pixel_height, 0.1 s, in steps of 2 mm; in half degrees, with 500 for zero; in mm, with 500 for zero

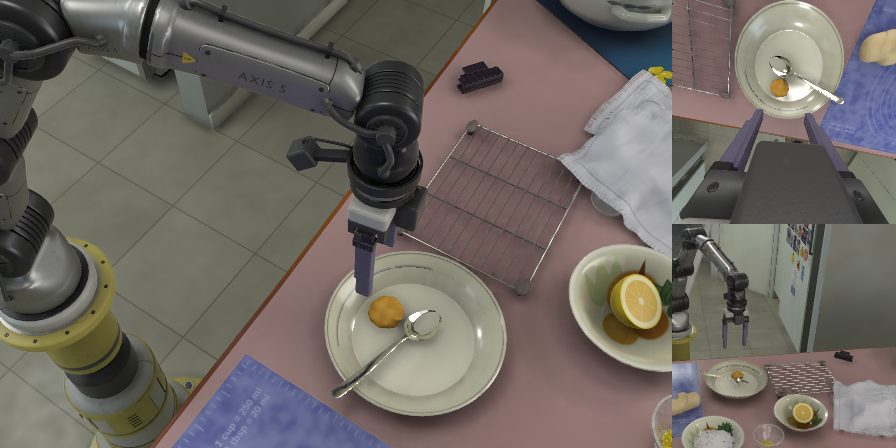R 42 626 392, 0 100 0, -41 0 -91, 60. Camera 1673, 0 82 58, 100 1 0

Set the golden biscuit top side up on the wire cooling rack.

R385274505500518500500
